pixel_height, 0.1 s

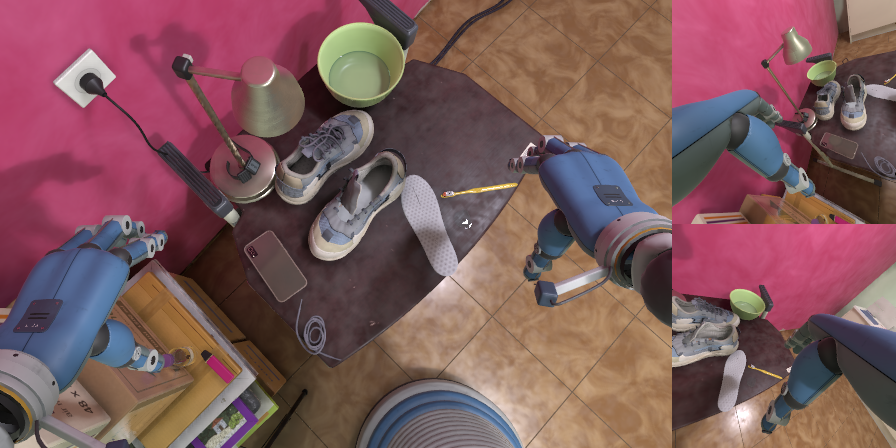R 315 703 172, 0 100 0, 0 0 100, 154, tips 26 -17 196, 37 167 199, 7 168 200, -22 168 194. L -283 637 26, 0 100 0, 0 0 -100, 154, tips 46 7 199, 38 -173 196, 7 -172 199, -22 -170 193. Camera 1019, -1 98 22, 100 1 0

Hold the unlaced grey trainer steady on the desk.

R528214316500500500500 L142302381500500500437t581372447i509446461m501446481r494454477
